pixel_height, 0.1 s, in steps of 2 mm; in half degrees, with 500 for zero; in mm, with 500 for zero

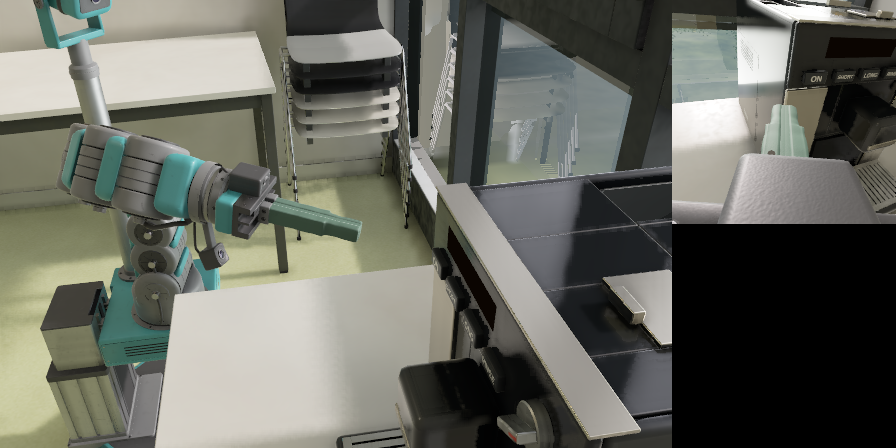R 2 347 547, 95 17 -26, -25 -3 -97, 0. Camera 1374, -2 53 85, 100 4 0

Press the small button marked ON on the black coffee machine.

R350235515500502495500
